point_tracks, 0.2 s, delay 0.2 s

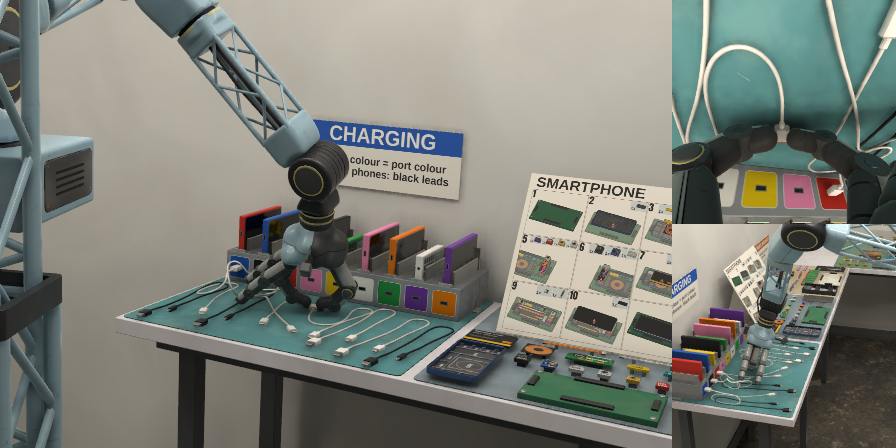R -43 148 1708, -5 85 52, -98 -15 16, 8, tips 0 -19 160, 30 125 157, 0 13 161, -30 126 156. Camera 495, 5 -98 -20
0: (314.2, 248.8, 1.646)
1: (319.1, 305.6, 1.706)
2: (304.1, 303.0, 1.711)
3: (0.000, -0.019, 0.160)
4: (0.030, 0.125, 0.157)
5: (0.000, 0.013, 0.161)
6: (-0.030, 0.126, 0.156)

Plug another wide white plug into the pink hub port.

0: (314.0, 251.0, 1.643)
1: (322.1, 307.1, 1.705)
2: (300.8, 303.6, 1.711)
3: (0.000, -0.025, 0.159)
4: (0.030, 0.124, 0.157)
5: (0.000, 0.019, 0.161)
